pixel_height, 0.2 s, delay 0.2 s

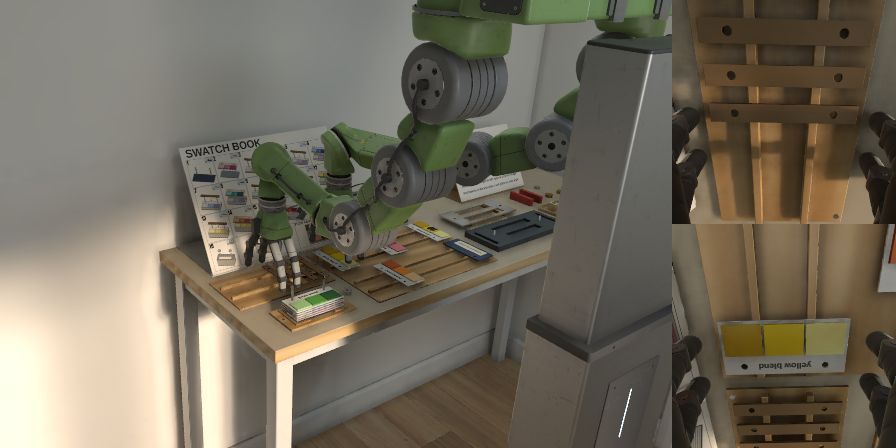R 28 667 1452, 0 100 0, 61 0 -79, 125, tips 18 -70 147, 18 70 147, -18 71 147, -18 -70 147. L -114 684 1339, 0 100 0, 61 0 -80, 126, tips 18 72 147, 18 -72 147, -18 -72 146, -18 71 147. Base. Camera 711, 2 39 92, 100 -4 0

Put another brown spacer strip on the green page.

R335244044500500500499t500500500i500500500m500500500r500500500 L271275014500500500500t500498500i500501500m500501500r500499500 B500500500
